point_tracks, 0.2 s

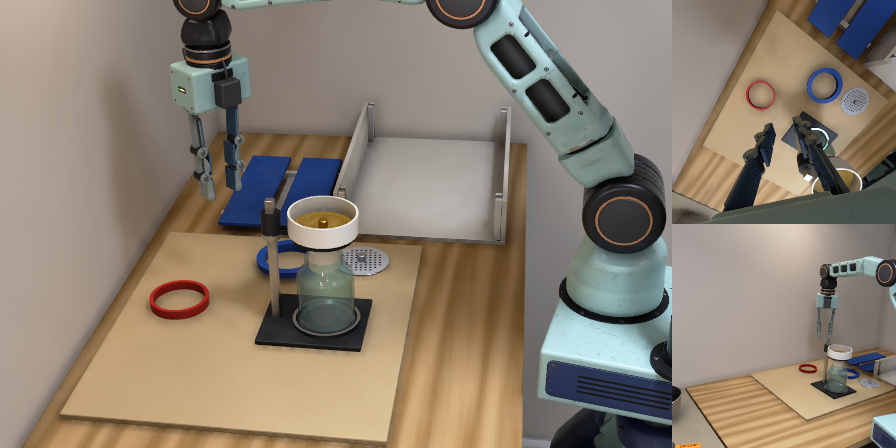R -169 -65 1572, 3 88 47, 76 -33 56, 34. Camera 913, -3 -88 -48
0: (211.8, 101.6, 1.515)
1: (203.5, 184.3, 1.557)
2: (233.9, 173.1, 1.587)

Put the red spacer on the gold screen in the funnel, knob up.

0: (190.6, 128.5, 1.535)
1: (182.1, 209.2, 1.577)
2: (212.6, 197.9, 1.607)
